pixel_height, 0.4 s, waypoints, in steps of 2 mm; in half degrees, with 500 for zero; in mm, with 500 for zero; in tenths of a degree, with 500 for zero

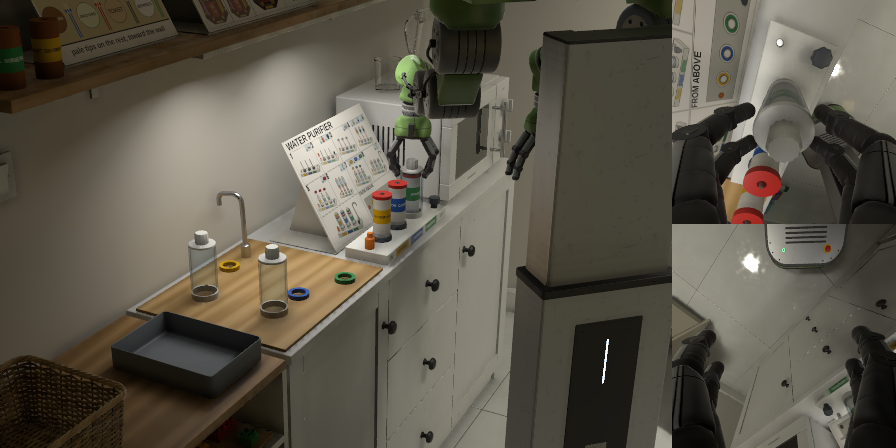R 475 717 2097, 0 100 0, -96 0 -27, 126, tips 18 -74 147, 18 74 147, -18 74 147, -18 -74 147. L 191 794 2321, 0 100 0, 98 0 -19, 56, tips 19 36 146, 18 -36 147, -18 -36 146, -18 35 147. Base. Camera 1749, 0 38 93, 100 1 0

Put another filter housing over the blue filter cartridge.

R541168516 L411163485500500500502t499501500i500499500m500498500r500501500 B500500500
